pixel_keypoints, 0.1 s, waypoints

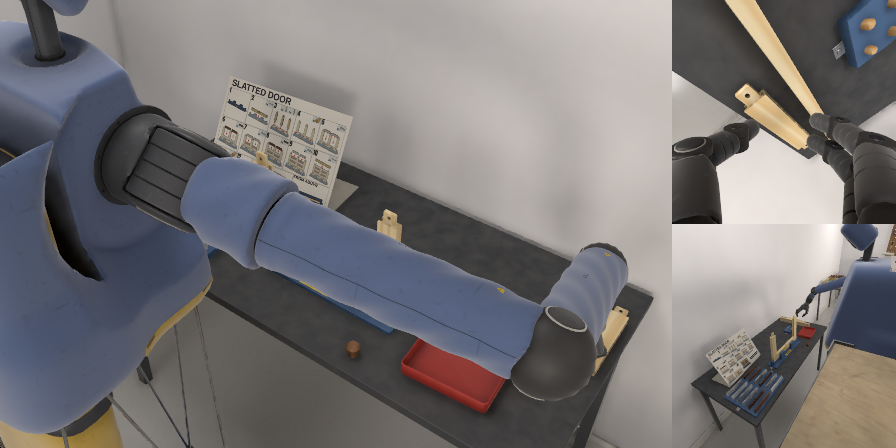R 546 233 1659, 25 45 85, -22 -83 51, 62, tips 0 -43 176, 15 41 178, -15 41 178. Base. Camera 1331, 0 -77 -64

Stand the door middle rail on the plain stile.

R761612513767677504741633510t500499500i500500500m500500500 B500500500
